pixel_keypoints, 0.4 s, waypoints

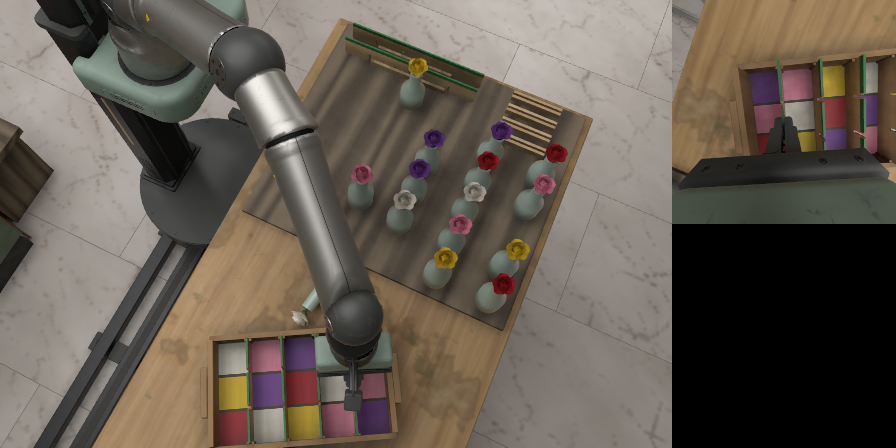R 28 249 993, 2 58 82, -100 6 -2, 2. Base. Camera 1946, 0 -33 -94

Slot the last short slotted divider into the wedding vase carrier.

R515685515521730514510730514 B500500500
